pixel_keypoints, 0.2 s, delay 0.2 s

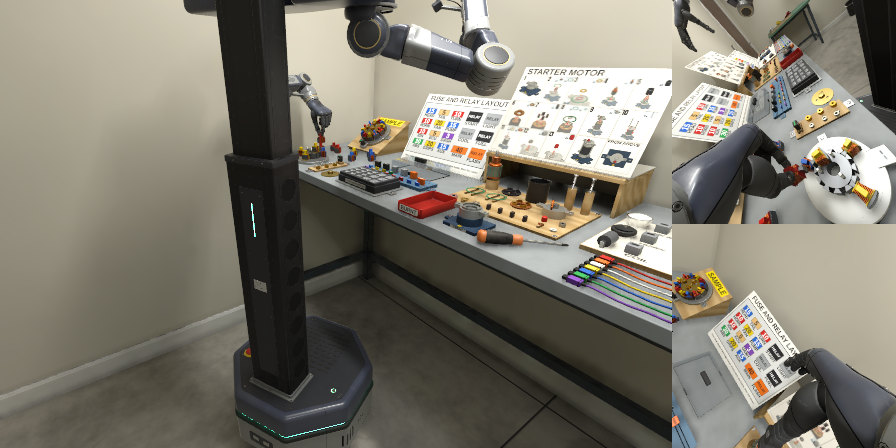R 414 -497 1190, 1 92 40, 50 -35 79, 96, tips 15 -12 123, 21 106 124, 4 106 125, -13 107 122, -28 104 102. L -66 -397 1625, 7 93 36, -70 -21 68, 0, tips 15 -37 125, 16 -56 126, 7 -45 62, -10 -43 55, -22 -42 51. Base. Camera 1267, -1 -91 -40

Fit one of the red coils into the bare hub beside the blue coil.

R633203500 L482330506482373506486373505t502491497i501509497m500500500r500500500l500500500 B500500500
